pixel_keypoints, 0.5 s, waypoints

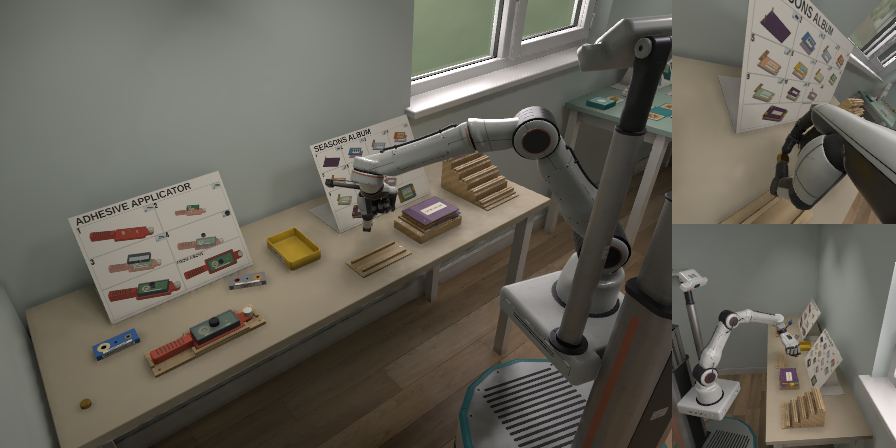R 107 4 1564, 4 84 54, 25 -53 81, 7, tips 25 46 154, 26 84 156, 9 64 89, -14 61 79, -31 60 72. Base. Camera 924, -4 -84 -54

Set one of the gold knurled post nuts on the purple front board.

R572439507571491509570486504t501504499i501496499m500500500r500500500l501500500 B500500500
